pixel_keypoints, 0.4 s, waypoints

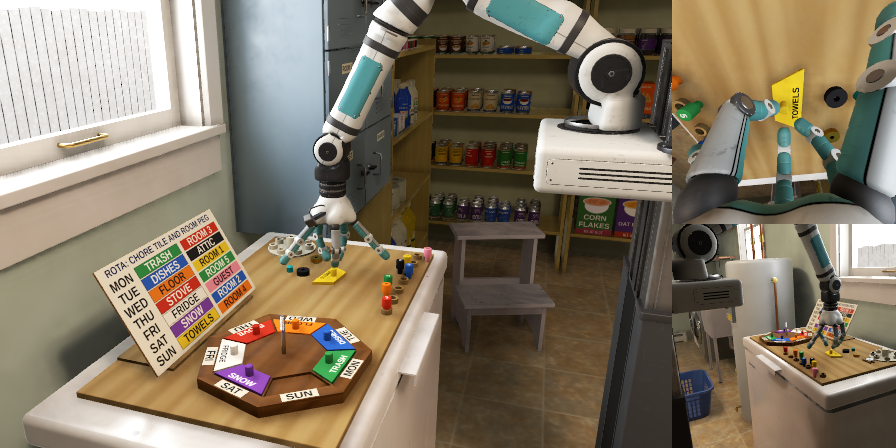R -5 77 1340, 1 95 32, -11 -31 94, 27, tips 0 -22 146, 113 -37 129, 13 18 146, -13 18 147, -112 -36 130. Base. Camera 568, -1 -95 -32

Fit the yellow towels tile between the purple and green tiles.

R496475500498557498496543502t500500500i499500501m500500501r500500500l499500499 B500500500
